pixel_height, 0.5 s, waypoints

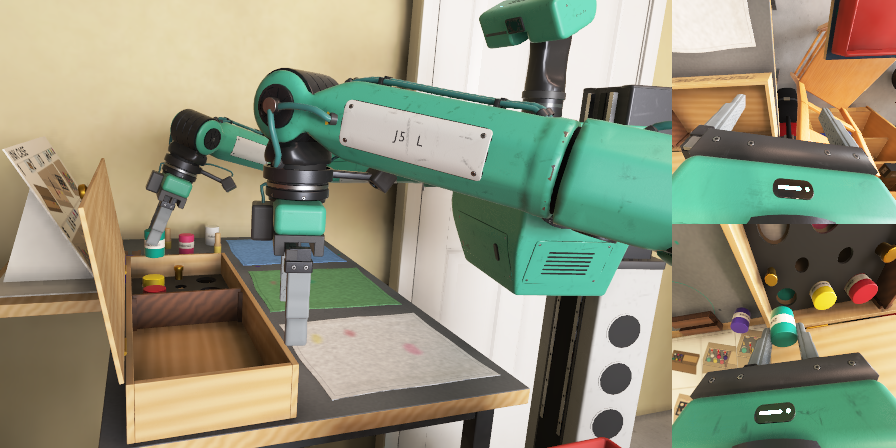R -326 234 949, -35 93 -13, 36 0 -93, 35. L -34 200 526, 0 100 0, 14 0 -99, 110. Base. Camera 351, 1 20 98, 100 -6 0

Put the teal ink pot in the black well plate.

R150256078500500500494 L291308150500500500500 B500500500
